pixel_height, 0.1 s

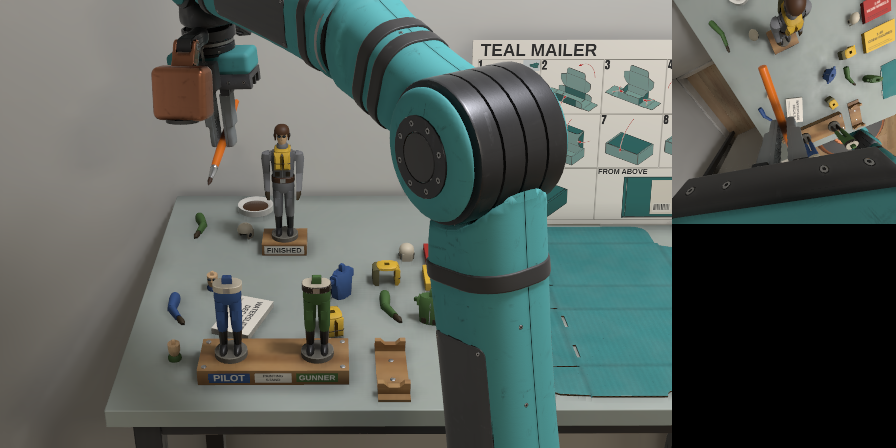R -153 479 1170, 8 100 -4, 98 -9 -19, 10. Base. Camera 718, 0 46 89, 100 0 0

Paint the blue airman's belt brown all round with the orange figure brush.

R201172215492466505490 B500500500
